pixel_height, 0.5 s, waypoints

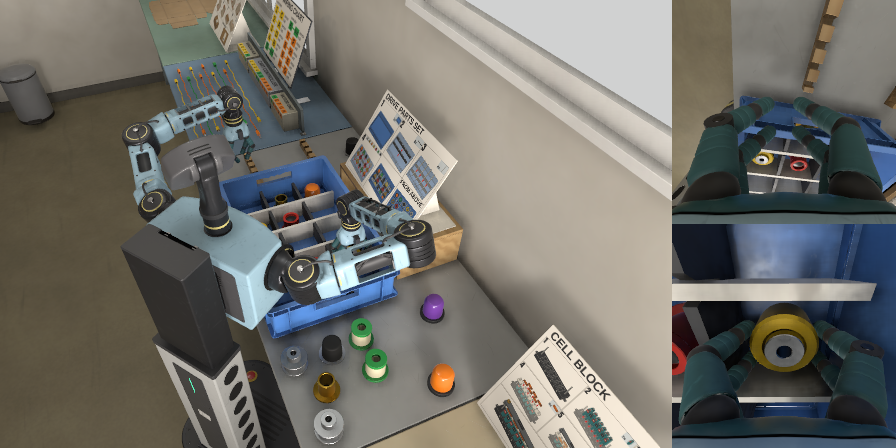R 31 1193 1090, 0 100 0, 92 0 39, 58, tips 19 -37 131, 19 38 131, -19 37 131, -19 -36 131. L -350 1051 1438, 0 100 0, 84 0 55, 19, tips 19 17 131, 19 -18 131, -19 -17 131, -19 18 131. Base. Camera 1241, -1 69 72, 100 1 0

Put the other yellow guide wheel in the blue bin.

R350254050500500500513t499492500i500506500m500506500r500493500 L239154189 B500500500
